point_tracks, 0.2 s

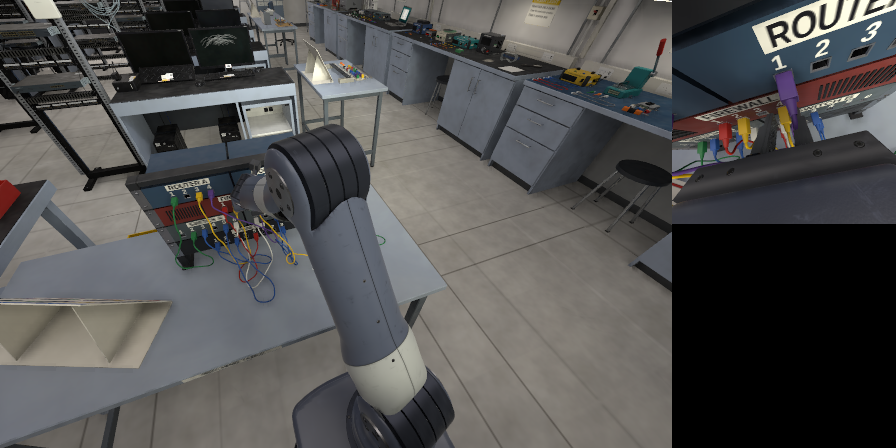R -245 -65 798, -24 2 97, 94 -24 24, 23. Base. Head -20 45. Camera 753, 0 -71 -71
0: (252.8, 197.1, 0.682)
1: (248.2, 203.4, 0.793)
2: (262.4, 200.3, 0.804)
base: (0.000, 0.000, 0.000)
head: (-0.351, 0.785)

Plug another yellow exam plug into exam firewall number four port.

0: (252.9, 196.9, 0.673)
1: (247.7, 203.4, 0.784)
2: (263.0, 200.0, 0.795)
